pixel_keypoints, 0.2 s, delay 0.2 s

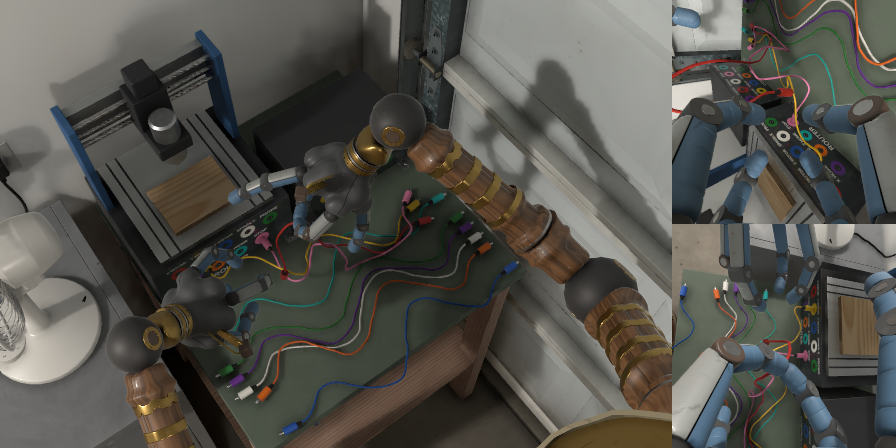R -64 -4 1367, -55 51 66, 2 -78 62, 0, tips 0 -7 166, 116 0 177, 0 7 165, -116 0 177. L -163 109 1419, 46 -23 86, 34 94 8, 62, tips 0 41 179, 40 0 179, 0 -41 178, -41 0 179. Base. Camera 2301, -3 -50 -87

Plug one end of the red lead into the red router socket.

R500436499t500511491i500500500m500485489r500500500 L403617516434628523421559523t500500500i501500500m500500500r500500500 B500500500
